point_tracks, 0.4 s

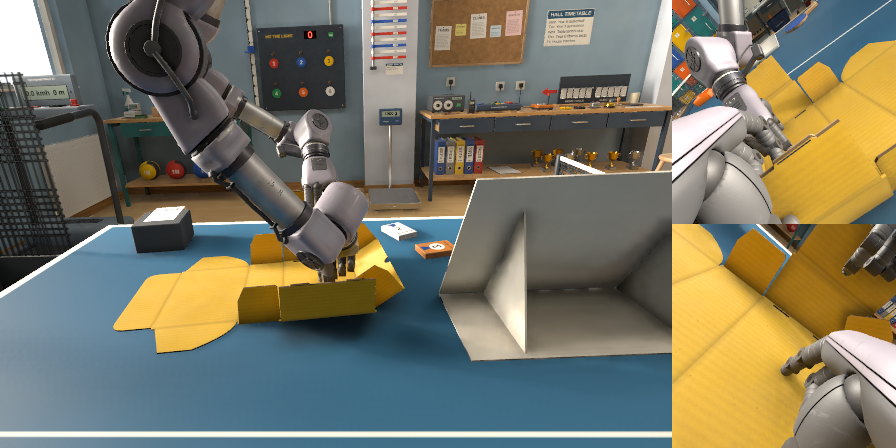R -13 128 773, 3 93 35, -10 -35 93, 72, tips 15 -13 122, 26 105 125, 5 43 74, -11 40 66, -27 38 59. L -48 -12 898, 6 97 24, -10 -23 97, 26, tips 15 -18 108, 23 -75 110, 5 -43 74, -11 -41 66, -27 -38 60. Base. Camera 401, -4 -94 -35
0: (325.5, 231.7, 0.731)
1: (330.2, 301.7, 0.730)
2: (326.2, 277.8, 0.816)
3: (0.015, -0.013, 0.122)
4: (0.026, 0.105, 0.125)
5: (0.005, 0.043, 0.074)
6: (-0.011, 0.040, 0.066)
7: (-0.027, 0.038, 0.059)
10: (309.7, 164.0, 0.870)
11: (313.0, 215.3, 0.920)
12: (314.0, 219.8, 0.876)
13: (0.015, -0.018, 0.108)
14: (0.023, -0.075, 0.110)
15: (0.005, -0.043, 0.074)
16: (-0.011, -0.041, 0.066)
17: (-0.027, -0.038, 0.060)
base: (0.000, 0.000, 0.000)

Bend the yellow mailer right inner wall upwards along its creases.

0: (324.9, 236.7, 0.733)
1: (329.9, 304.4, 0.739)
2: (326.5, 284.2, 0.811)
3: (0.016, -0.008, 0.123)
4: (0.025, 0.091, 0.128)
5: (0.005, 0.044, 0.074)
6: (-0.011, 0.040, 0.065)
7: (-0.027, 0.037, 0.059)
10: (305.6, 143.5, 0.912)
11: (309.0, 193.9, 0.961)
12: (309.7, 196.8, 0.919)
13: (0.016, -0.020, 0.108)
